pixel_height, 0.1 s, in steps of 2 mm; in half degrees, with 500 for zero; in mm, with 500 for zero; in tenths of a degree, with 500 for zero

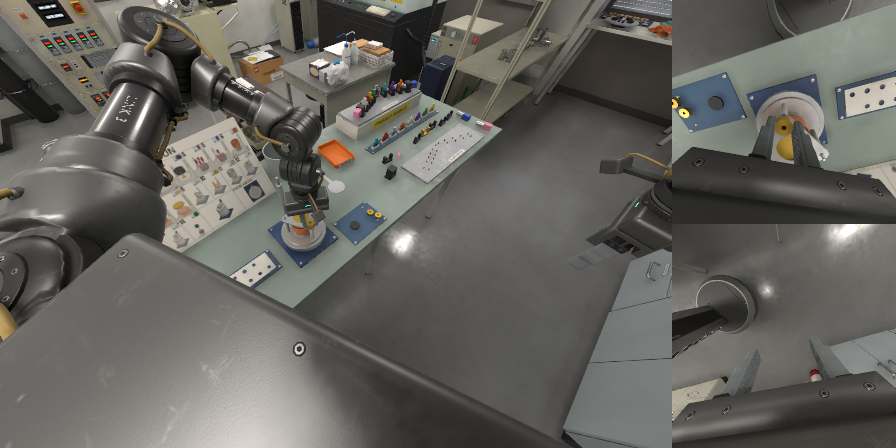R 460 363 191, 0 100 0, 80 0 60, 69. L -76 543 378, 0 100 0, -97 0 -22, 23. Base. Camera 1544, 0 83 57, 100 0 0

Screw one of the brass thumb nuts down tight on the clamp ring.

R588249591 L309221501500479500515 B500500500
